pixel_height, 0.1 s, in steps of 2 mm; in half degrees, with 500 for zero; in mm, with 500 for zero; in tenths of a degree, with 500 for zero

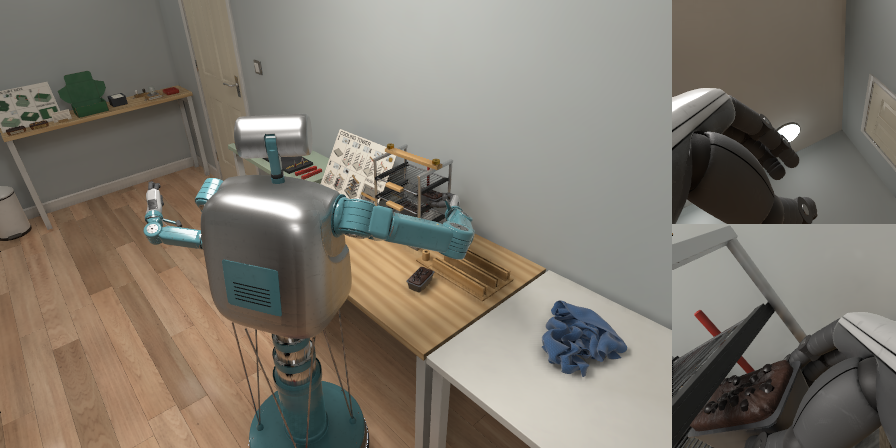R 319 910 1613, -63 20 75, 76 0 65, 44, tips 15 15 124, 21 75 125, 4 73 125. L -787 836 1696, -20 18 96, 9 98 -16, 28, tips 15 -25 124, 21 -68 125, 4 -68 125. Base. Camera 1871, -4 52 85, 100 8 0

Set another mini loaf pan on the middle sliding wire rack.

R427196481500500500485t504532492i499480496m500489497 L158191517500500500501t500500500i500500500 B500500500
